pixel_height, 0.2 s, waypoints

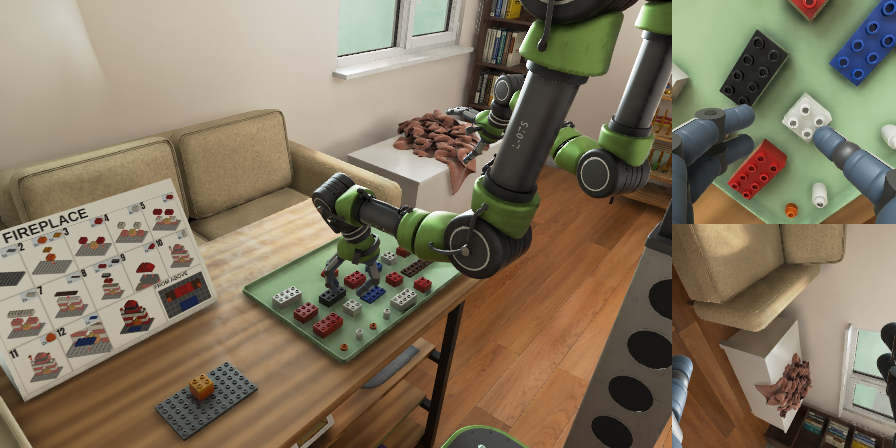R 383 482 1390, -45 50 74, -34 -86 38, 126, tips 0 -75 146, 12 74 147, -12 74 147. L 56 682 908, -14 99 8, 98 15 -15, 41, tips 0 29 145, 12 -28 146, -12 -28 146. Base. Camera 751, 2 50 87, 100 -4 0

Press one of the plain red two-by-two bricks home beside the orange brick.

R459135269500500500500t500500500i500500500m500500500 L364277069499464489502t500501500i500499500m500498500 B500500500
